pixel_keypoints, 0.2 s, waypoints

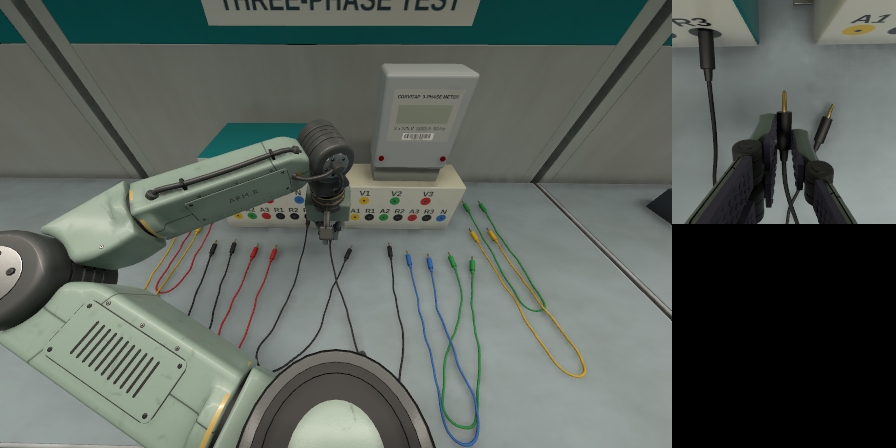R -13 23 542, 1 53 85, 100 3 -3, 11. Base. Head 0 46. Camera 488, 0 -70 -72

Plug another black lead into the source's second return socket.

R467461514468506511477507512 B500500500
